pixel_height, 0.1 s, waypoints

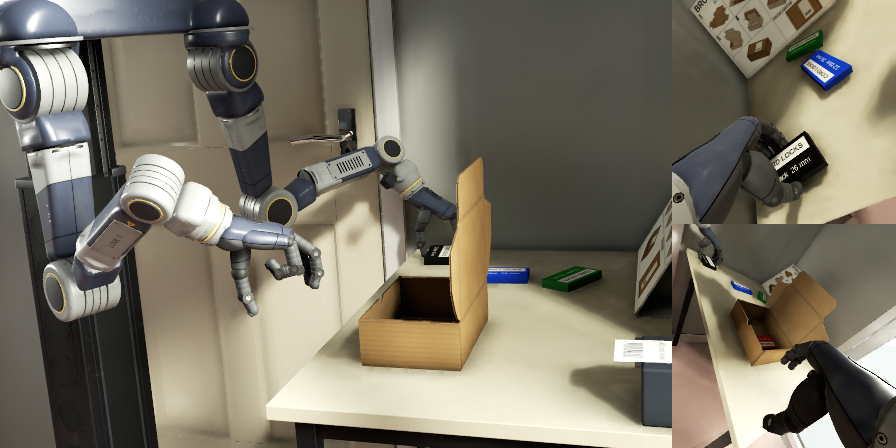R -101 351 1197, 24 97 11, 88 -26 39, 76, tips 15 1 124, 24 93 125, 6 92 125, -10 40 67, -22 39 60. L 190 479 1864, 0 100 0, -96 0 28, 52, tips 16 -12 124, 21 -79 125, 4 -79 125, -13 -78 121, -27 -75 109. Base. Camera 498, -2 21 98, 100 7 0

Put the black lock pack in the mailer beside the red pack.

R281291147499500500501t500500500i500500500m500500500r500499501l500500500 L440249020500500500485t500478497i500512498m500508499r500503500l500500500 B500500500
